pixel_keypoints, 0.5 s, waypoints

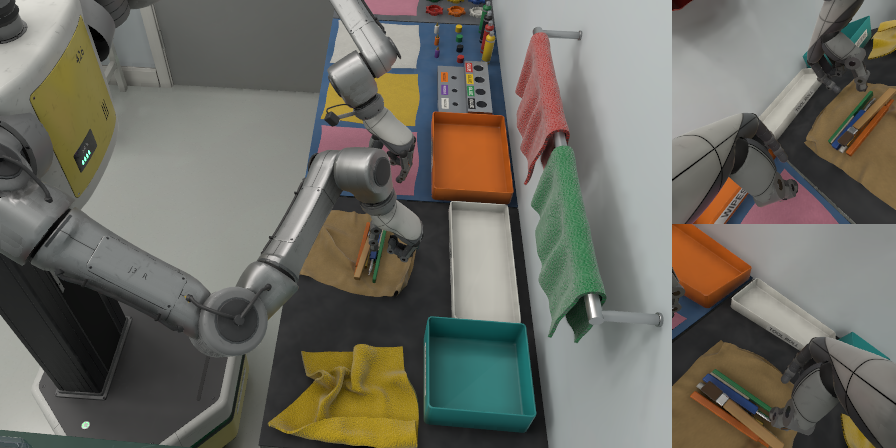R 105 50 1228, -24 59 77, 95 31 7, 23, tips 14 23 134, 17 78 135, 7 47 80, -11 43 71. L 116 -109 1340, 0 65 76, -87 -37 32, 16, tips 15 -28 134, 16 -74 136, 7 -47 80, -11 -43 71. Base. Camera 1036, 0 -64 -77

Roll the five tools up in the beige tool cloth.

R566512474551567479568572473t501510499i501490499m500500499r500500499 L556360500546420499559427501t500500500i500500500m500500500r500500500 B500500500
